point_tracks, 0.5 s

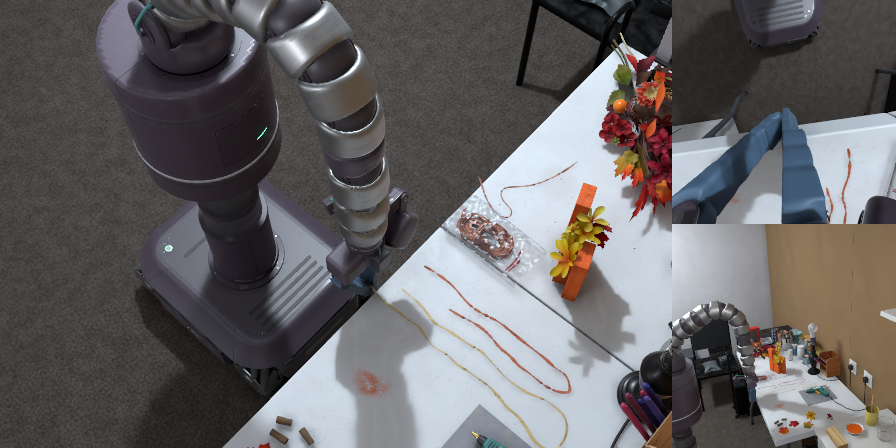R 56 114 1639, 5 49 87, 68 -65 33, 0. Camera 1472, -5 -49 -87
0: (363.8, 254.6, 1.534)
1: (361.7, 288.1, 1.635)
2: (368.9, 280.8, 1.642)

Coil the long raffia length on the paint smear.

0: (363.6, 251.6, 1.525)
1: (361.7, 285.5, 1.626)
2: (368.9, 278.2, 1.632)
